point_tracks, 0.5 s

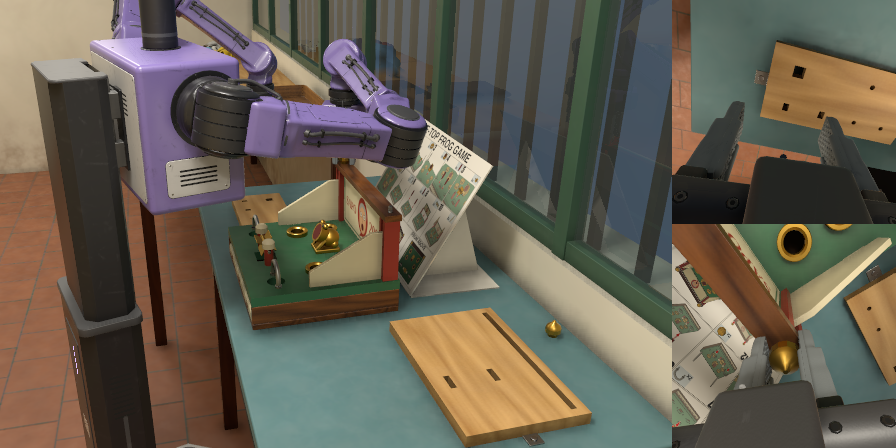R 18 -146 1496, 0 92 39, -99 -6 12, 27. L -191 -211 1764, 0 92 38, 32 36 -87, 69. Base. Camera 653, 0 -92 -38
0: (343.8, 102.8, 1.449)
1: (353.8, 157.3, 1.493)
2: (332.8, 156.4, 1.499)
10: (259.7, 95.5, 1.718)
11: (265.6, 146.0, 1.725)
12: (257.7, 137.2, 1.803)
base: (0.000, 0.000, 0.000)

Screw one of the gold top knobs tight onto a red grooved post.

0: (342.1, 102.2, 1.452)
1: (345.2, 159.0, 1.479)
2: (338.5, 153.4, 1.517)
10: (259.7, 95.5, 1.718)
11: (265.6, 146.0, 1.725)
12: (257.7, 137.2, 1.802)
